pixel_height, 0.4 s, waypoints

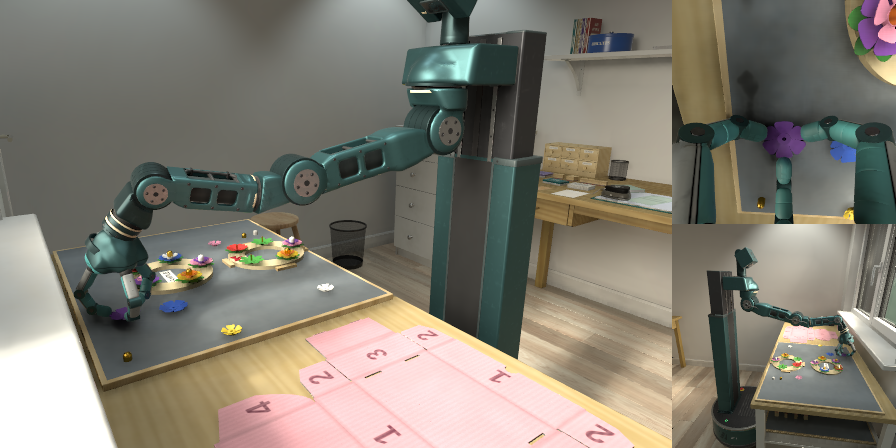R -376 392 776, 0 100 0, 99 0 17, 42, tips 0 -29 137, 25 15 136, -25 15 137. Base. Camera 416, 0 28 96, 100 0 0

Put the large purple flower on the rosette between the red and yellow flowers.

R123306039500500500497t500501500i498499499m502499499
